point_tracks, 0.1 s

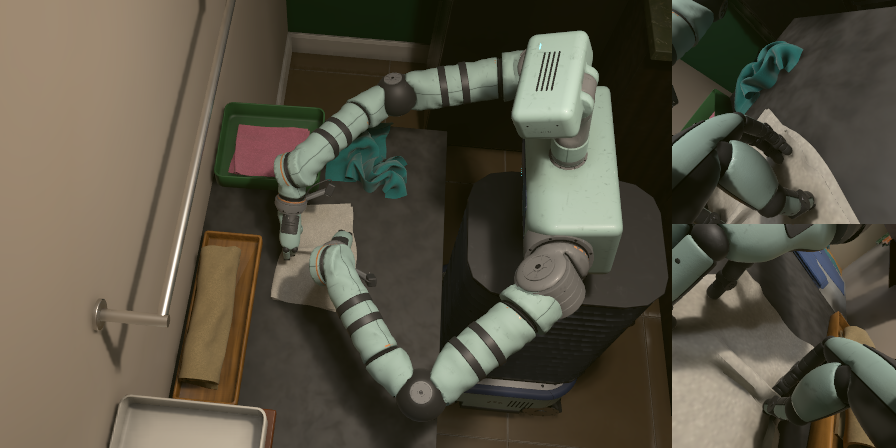R -97 60 1612, -9 47 88, -12 87 -48, 0, tips 12 29 105, 15 41 105, 6 41 106. L 15 73 1605, -1 45 89, -12 88 -45, 42, tips 13 -12 105, 18 -66 105, 4 -66 105. Base. Camera 1471, 2 -46 -89
0: (292.3, 224.9, 1.506)
1: (290.5, 246.7, 1.616)
2: (289.2, 255.0, 1.607)
3: (0.012, 0.029, 0.105)
4: (0.015, 0.041, 0.105)
5: (0.006, 0.041, 0.106)
10: (343.4, 232.2, 1.498)
11: (340.4, 270.1, 1.591)
12: (343.7, 244.1, 1.619)
13: (0.013, -0.012, 0.105)
14: (0.018, -0.066, 0.105)
15: (0.004, -0.066, 0.105)
base: (0.000, 0.000, 0.000)

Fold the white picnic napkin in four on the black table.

0: (292.0, 225.5, 1.510)
1: (290.4, 247.2, 1.621)
2: (289.0, 255.4, 1.611)
3: (0.014, 0.049, 0.097)
4: (0.017, 0.030, 0.100)
5: (0.004, 0.034, 0.102)
10: (343.1, 233.0, 1.502)
11: (340.0, 270.9, 1.595)
12: (343.4, 244.7, 1.623)
14: (0.018, -0.066, 0.106)
15: (0.004, -0.067, 0.106)
